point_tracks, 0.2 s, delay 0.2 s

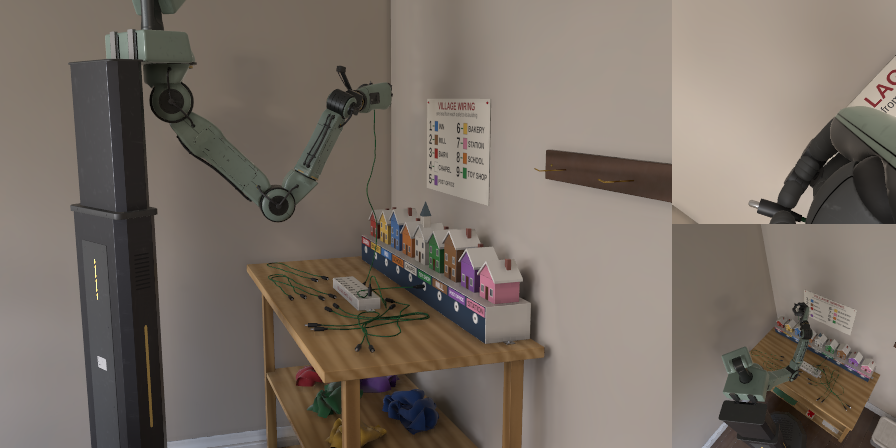R 116 -425 2381, -9 -21 97, 99 -9 7, 0, tips 23 42 128, 25 65 131, 8 54 75, -13 52 67. Base. Camera 613, -2 -99 -17
0: (376.9, 91.1, 2.265)
1: (368.4, 89.7, 2.381)
2: (374.7, 89.2, 2.382)
3: (0.023, 0.042, 0.128)
4: (0.025, 0.065, 0.131)
5: (0.008, 0.054, 0.075)
6: (-0.013, 0.052, 0.067)
base: (0.000, 0.000, 0.000)

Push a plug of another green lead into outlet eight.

0: (375.8, 79.8, 2.241)
1: (367.8, 74.1, 2.354)
2: (374.1, 73.7, 2.355)
3: (0.024, 0.050, 0.124)
4: (0.027, 0.057, 0.126)
5: (0.008, 0.055, 0.075)
